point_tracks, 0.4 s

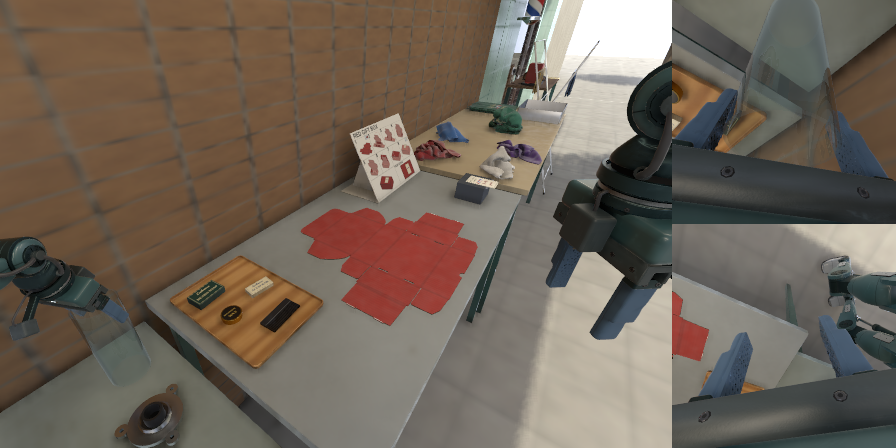R 267 83 347, 0 85 53, 4 53 -85, 64. L -480 181 649, 7 62 78, -98 -10 16, 85. Base. Head -8 32. Camera 685, 0 -85 -53
0: (633.5, 202.0, 0.284)
1: (555.1, 273.8, 0.383)
2: (609.5, 330.7, 0.311)
10: (55.6, 284.2, 0.555)
11: (78.0, 308.1, 0.658)
12: (122.4, 315.5, 0.641)
base: (0.000, 0.000, 0.000)
head: (-0.136, 0.559)

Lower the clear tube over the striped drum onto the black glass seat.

10: (52.9, 279.9, 0.550)
11: (77.1, 304.9, 0.652)
12: (119.3, 311.8, 0.636)
